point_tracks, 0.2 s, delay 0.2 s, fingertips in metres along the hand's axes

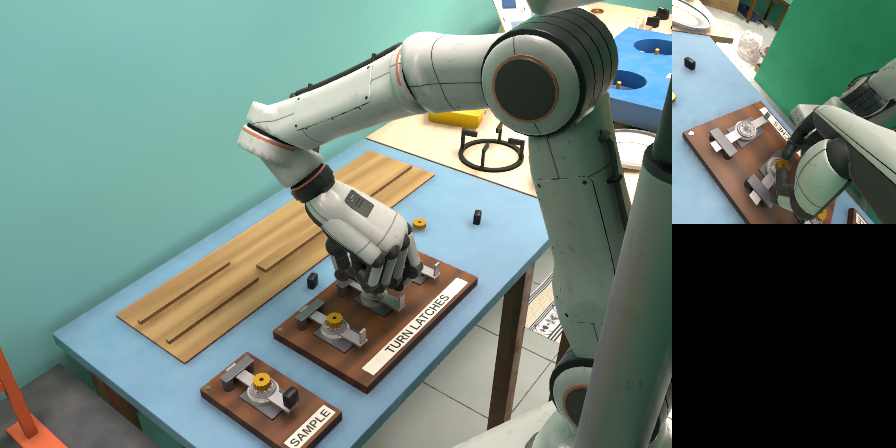R 59 98 1064, 4 82 58, 93 17 -31, 6, tips 23 47 155, 26 85 157, 9 64 89, -15 60 79, -32 59 72. Base. Camera 736, -4 -82 -57
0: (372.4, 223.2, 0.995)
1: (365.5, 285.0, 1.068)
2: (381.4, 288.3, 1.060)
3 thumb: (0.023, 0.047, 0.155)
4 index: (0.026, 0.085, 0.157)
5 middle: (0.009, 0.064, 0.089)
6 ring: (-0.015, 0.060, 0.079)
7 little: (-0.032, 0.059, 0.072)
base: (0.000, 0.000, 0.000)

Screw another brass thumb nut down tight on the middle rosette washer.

0: (371.7, 223.7, 0.995)
1: (365.9, 285.7, 1.068)
2: (379.9, 288.6, 1.061)
3 thumb: (0.023, 0.046, 0.155)
7 little: (-0.031, 0.059, 0.073)
